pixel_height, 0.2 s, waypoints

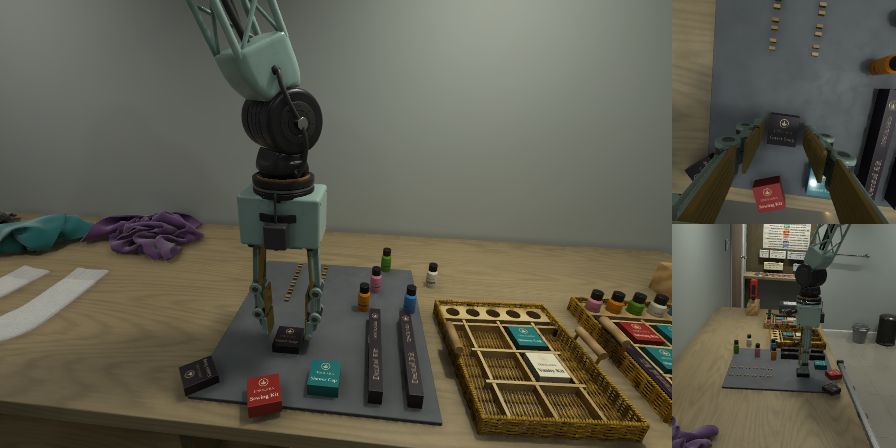R -75 385 474, -1 100 0, 99 1 -10, 61. Base. Camera 442, 1 39 92, 100 -2 0

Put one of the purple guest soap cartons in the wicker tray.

R288326044500499499500 B500500500
